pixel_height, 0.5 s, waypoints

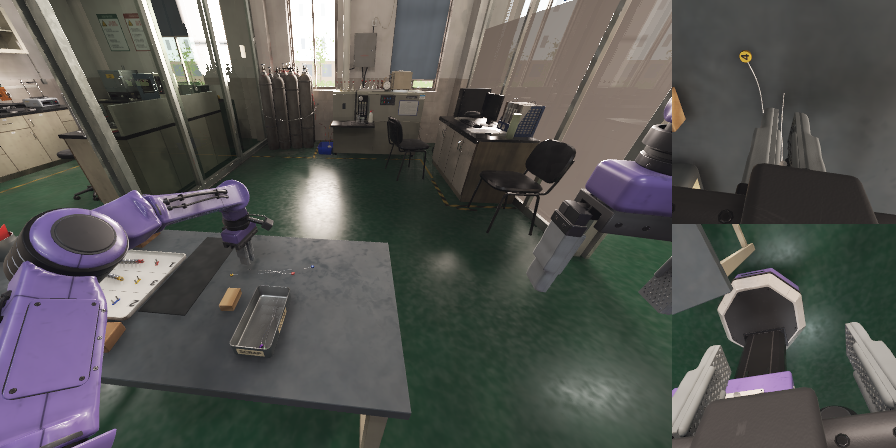R 273 188 175, 0 100 0, 96 0 -27, 94. L -272 486 557, 0 100 0, 28 0 96, 11. Base. Camera 532, 0 54 84, 100 0 0

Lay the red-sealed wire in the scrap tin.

R597284343 L250266011499487500500 B500500500
